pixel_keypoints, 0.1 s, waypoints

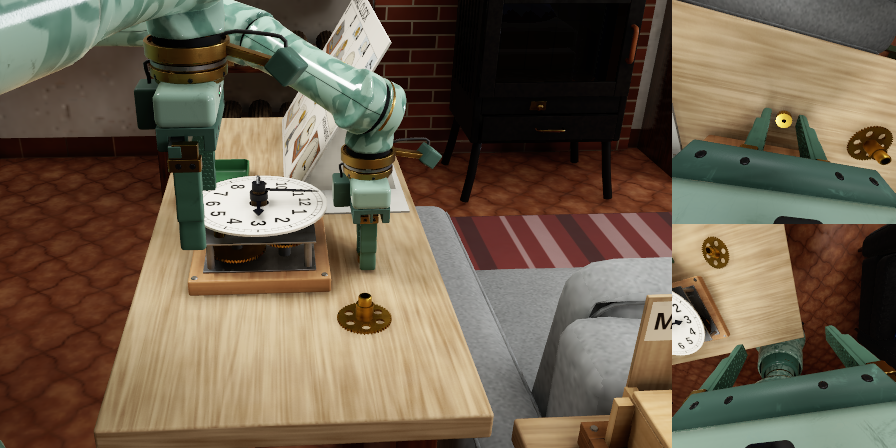R -124 -18 697, -1 89 46, 7 45 -89, 110. L 41 39 1045, 0 88 47, 6 47 -88, 35. Base. Camera 1304, 1 -89 -46

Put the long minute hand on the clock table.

R354277500 L530395490531533490527504490 B500500500
